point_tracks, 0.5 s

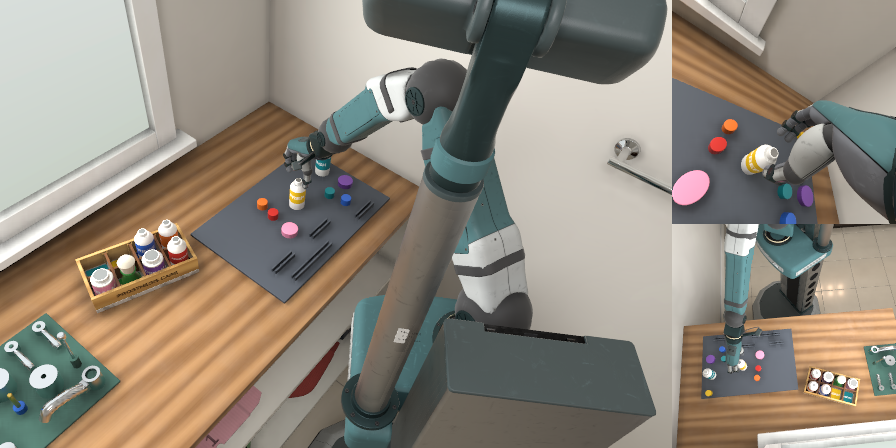R -91 -120 1294, -11 66 75, -50 -68 53, 50, tips 15 14 124, 24 79 125, 6 80 125. Base. Camera 1013, 11 -66 -75
0: (300.7, 135.7, 1.205)
1: (304.6, 183.2, 1.275)
2: (291.3, 165.0, 1.313)
3: (0.015, 0.014, 0.124)
4: (0.024, 0.079, 0.125)
5: (0.006, 0.080, 0.125)
base: (0.000, 0.000, 0.000)

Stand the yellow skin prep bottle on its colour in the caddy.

0: (300.8, 140.6, 1.218)
1: (304.5, 187.1, 1.289)
2: (291.6, 169.3, 1.326)
3: (0.015, 0.017, 0.124)
4: (0.024, 0.077, 0.125)
5: (0.006, 0.078, 0.125)
